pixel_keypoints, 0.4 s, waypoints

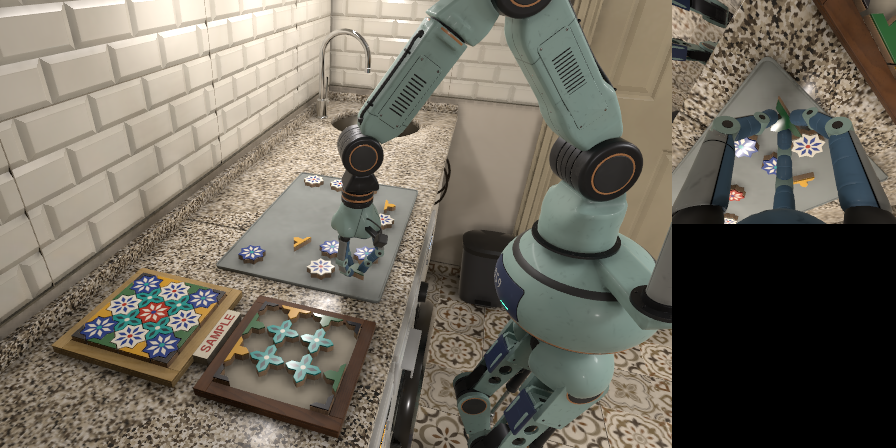R 36 86 920, -2 86 52, -100 -5 4, 17, tips 0 -17 146, 14 8 146, -14 9 146. Base. Camera 596, 3 -86 -51

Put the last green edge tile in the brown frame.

R474532344481616357468617354t500505498i495498498m506494497 B500500500
